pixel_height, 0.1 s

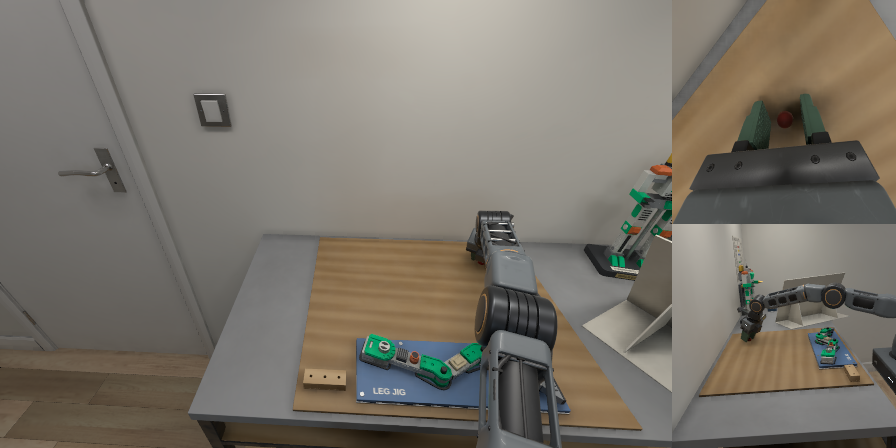R 445 594 691, 28 88 37, 80 0 -59, 39. Base. Camera 622, 0 57 82, 100 0 0

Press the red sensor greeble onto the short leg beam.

R483256027500500500461
